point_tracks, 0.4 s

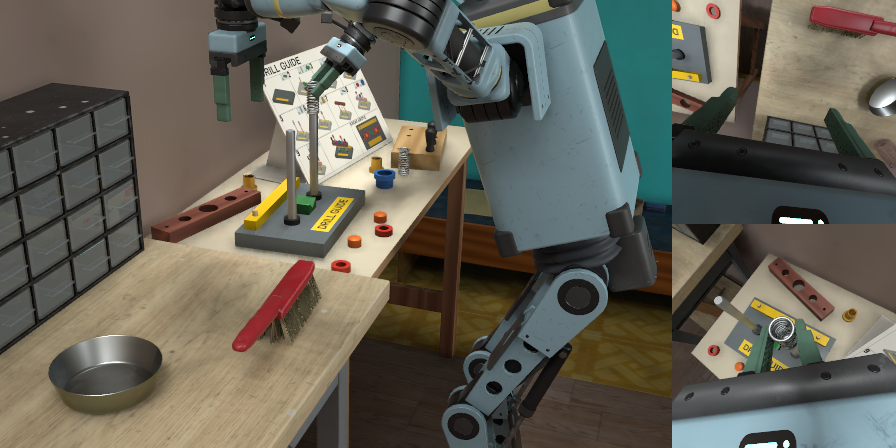R -48 -294 1912, -66 75 3, -40 -38 83, 28. L -152 -193 1397, 0 92 40, -35 38 -86, 110. Base. Camera 786, 0 -92 -40
0: (349.1, 47.2, 1.909)
1: (317.1, 91.4, 1.892)
2: (308.8, 85.9, 1.932)
10: (236.7, 27.0, 1.349)
11: (221.5, 113.3, 1.342)
12: (257.3, 92.4, 1.453)
base: (0.000, 0.000, 0.000)

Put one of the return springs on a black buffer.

0: (348.8, 72.7, 1.931)
1: (316.9, 116.5, 1.915)
2: (309.1, 110.7, 1.954)
10: (236.8, 27.0, 1.349)
11: (221.5, 113.3, 1.342)
12: (257.4, 92.4, 1.453)
